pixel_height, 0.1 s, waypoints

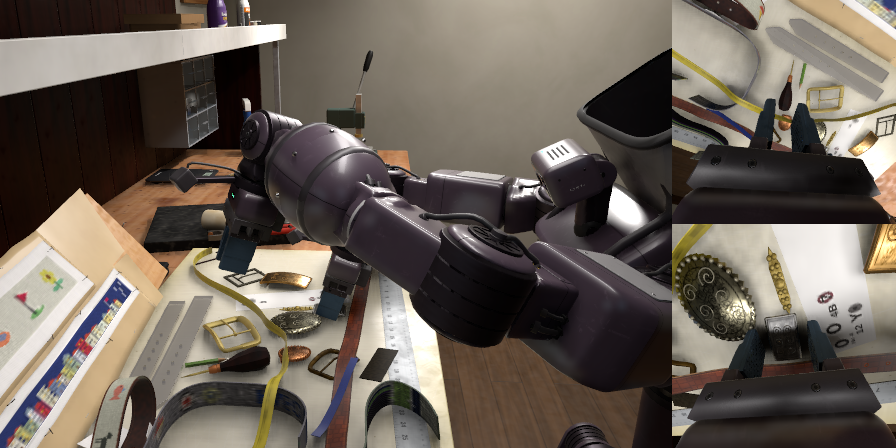R -14 486 985, -33 94 4, 10 0 100, 54. L -145 313 774, -35 93 -9, -28 -1 96, 23. Camera 532, 0 32 95, 100 1 0

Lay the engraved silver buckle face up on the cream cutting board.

R329305039 L232258218501501501500
